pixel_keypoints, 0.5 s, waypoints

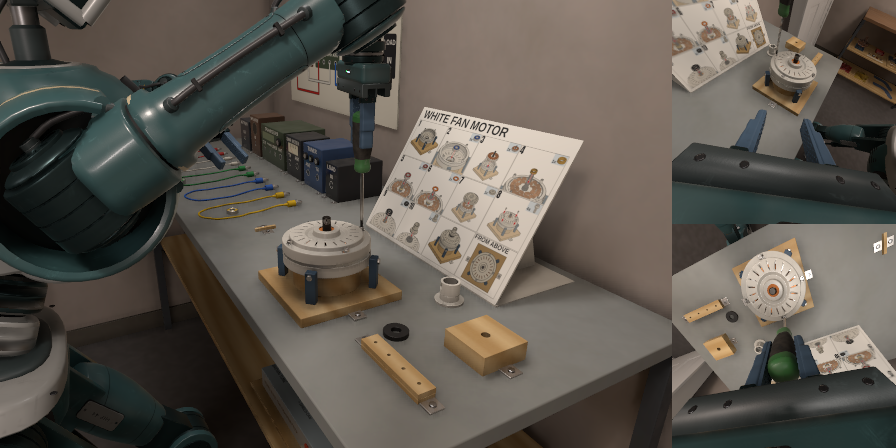R 42 -141 837, 0 93 37, -34 -35 87, 29. L -207 -128 999, 65 70 -29, -62 28 -73, 48. Base. Camera 436, 0 -93 -36

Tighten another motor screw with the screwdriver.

R525261506520375522529372488 L360344500 B500500500
